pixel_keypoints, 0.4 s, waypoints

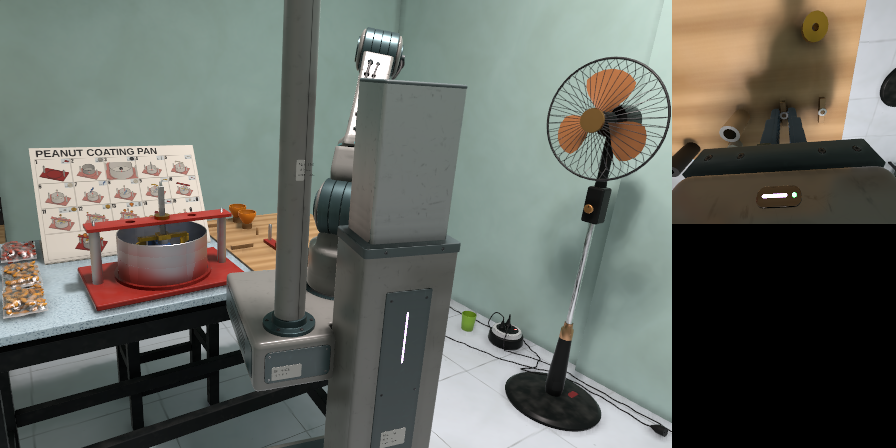R 39 58 1409, -6 95 29, 83 -11 55, 11. Base. Camera 489, 7 -95 -29

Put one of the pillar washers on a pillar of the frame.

R515464498510524500516523496 B500500500
